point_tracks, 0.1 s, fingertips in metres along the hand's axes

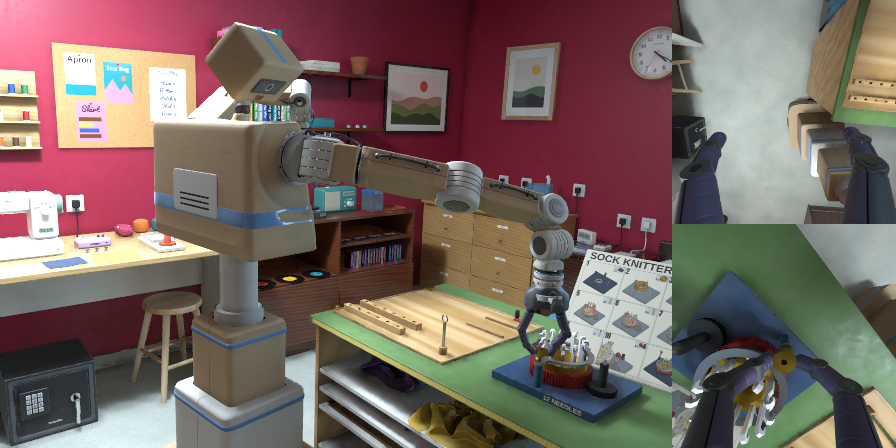R 455 276 1222, -2 99 17, -99 -5 14, 20, tips 0 -18 146, 0 19 145. L -124 -145 1892, -3 98 19, 71 15 -69, 126, tips 0 75 146, 0 -74 147. Base. Camera 1380, 2 -98 -19
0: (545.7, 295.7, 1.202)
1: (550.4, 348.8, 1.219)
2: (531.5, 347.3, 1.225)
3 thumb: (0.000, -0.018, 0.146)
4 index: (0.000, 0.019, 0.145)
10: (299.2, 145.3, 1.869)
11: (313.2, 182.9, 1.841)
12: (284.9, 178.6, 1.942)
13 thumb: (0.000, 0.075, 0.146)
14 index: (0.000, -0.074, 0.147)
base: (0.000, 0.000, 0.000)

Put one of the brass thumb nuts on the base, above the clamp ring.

0: (545.2, 296.0, 1.202)
1: (546.4, 348.8, 1.221)
2: (534.4, 347.9, 1.224)
3 thumb: (0.000, -0.007, 0.142)
4 index: (0.000, 0.004, 0.140)
10: (299.3, 145.3, 1.869)
11: (313.2, 182.9, 1.841)
12: (284.9, 178.6, 1.942)
